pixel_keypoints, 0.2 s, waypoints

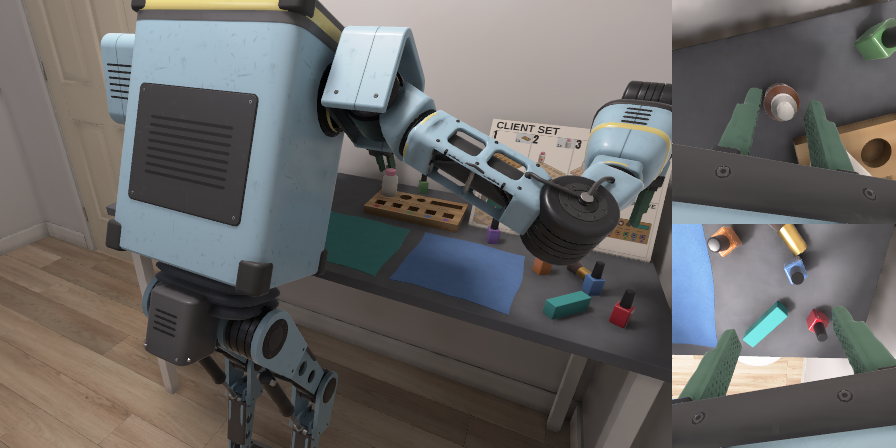R 515 -14 776, -1 89 45, 98 10 -18, 80. L 167 -178 1334, 26 74 62, 61 36 -70, 38. Base. Camera 1314, 1 -89 -45

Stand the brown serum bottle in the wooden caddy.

L543369500555420503545414497 B500500500
